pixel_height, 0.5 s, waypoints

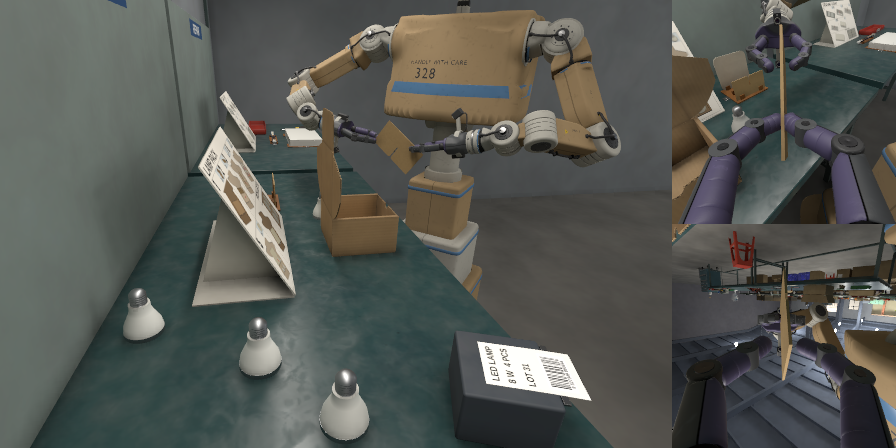R 117 200 1118, 84 19 -52, 53 0 85, 22, tips 0 -19 146, 0 19 146. L 222 210 1049, -81 22 55, 57 1 82, 0, tips 0 6 145, 0 -7 146. Base. Camera 422, 1 39 92, 100 -2 0

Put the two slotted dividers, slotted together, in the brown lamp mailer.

R346136220538521474501t500500500i500500500 L414147212500500500501t500472481i500541468 B500500500
